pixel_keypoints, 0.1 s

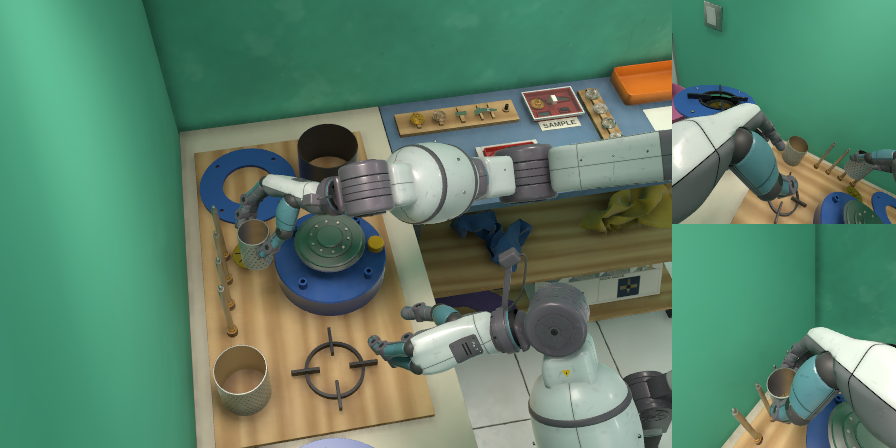R -146 19 1260, -55 71 44, -51 -70 50, 52, tips 21 21 153, 30 92 155, 6 93 155. L 90 161 1084, -52 -6 85, 73 -56 40, 31, tips 21 -23 153, 22 -94 155, 9 -55 93. Base. Camera 2049, -1 -59 -81

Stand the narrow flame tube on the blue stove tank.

R475420511450513511434482504t501514499i500492499m500495499 L607677500567640500546667501t500500500i500500500m500500500 B500500500
